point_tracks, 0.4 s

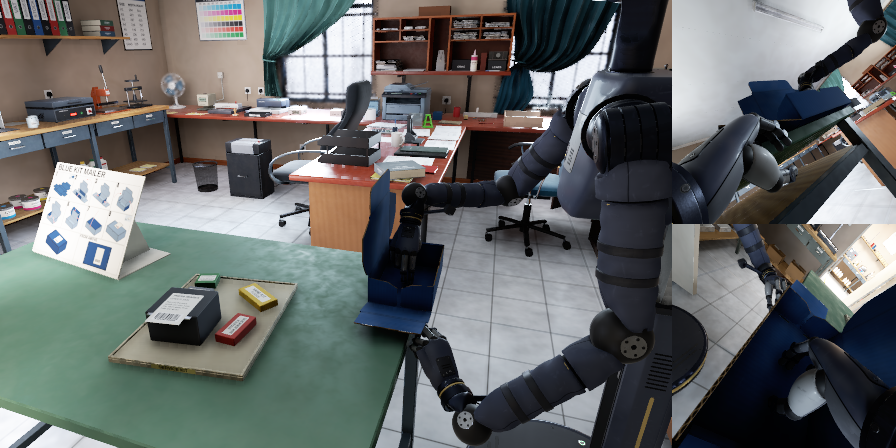R 204 138 1232, 0 93 37, -32 35 -88, 50, tips 15 15 124, 24 79 125, 7 79 125, -10 40 66, -21 39 59. L 204 283 1037, -28 4 96, 13 99 0, 31, tips 15 -24 124, 24 -70 125, 6 -69 125, -10 -41 66, -21 -39 59. Base. Camera 1425, -1 -93 -37
0: (411.2, 233.1, 1.188)
1: (410.7, 267.5, 1.263)
2: (406.4, 278.9, 1.201)
3: (0.015, 0.015, 0.124)
4: (0.024, 0.079, 0.125)
5: (0.007, 0.079, 0.125)
6: (-0.010, 0.040, 0.066)
7: (-0.021, 0.039, 0.059)
10: (449.9, 357.6, 0.922)
11: (424.0, 355.4, 1.037)
12: (421.1, 333.8, 1.037)
13: (0.015, -0.024, 0.124)
14: (0.024, -0.070, 0.125)
15: (0.006, -0.069, 0.125)
16: (-0.010, -0.041, 0.066)
17: (-0.021, -0.039, 0.059)
base: (0.000, 0.000, 0.000)

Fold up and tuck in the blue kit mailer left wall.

0: (411.5, 236.9, 1.194)
1: (411.6, 270.5, 1.272)
2: (407.1, 282.7, 1.207)
3: (0.017, 0.011, 0.125)
4: (0.024, 0.080, 0.126)
5: (0.007, 0.080, 0.126)
7: (-0.021, 0.040, 0.059)
10: (440.0, 330.3, 0.897)
11: (420.3, 336.7, 1.011)
12: (417.2, 313.8, 1.017)
13: (0.015, -0.023, 0.124)
15: (0.006, -0.071, 0.126)
